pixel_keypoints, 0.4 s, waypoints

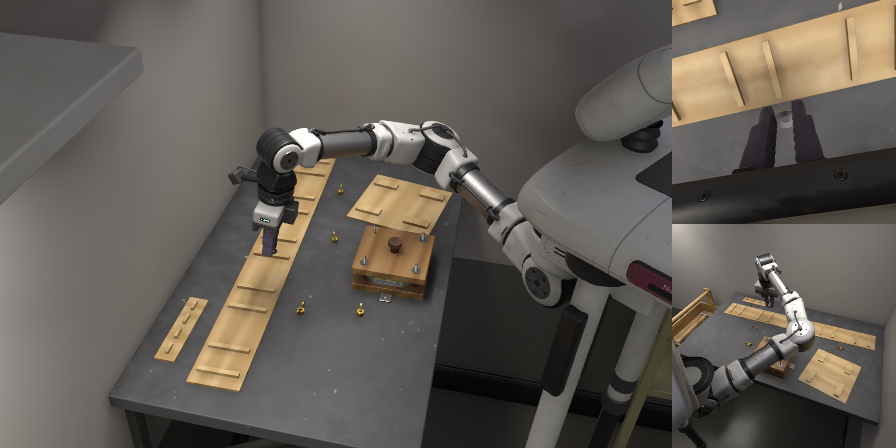R -130 43 1395, -13 78 61, 23 -58 78, 16. Base. Camera 987, 1 -80 -60

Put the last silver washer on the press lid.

R504427547496505546499492542
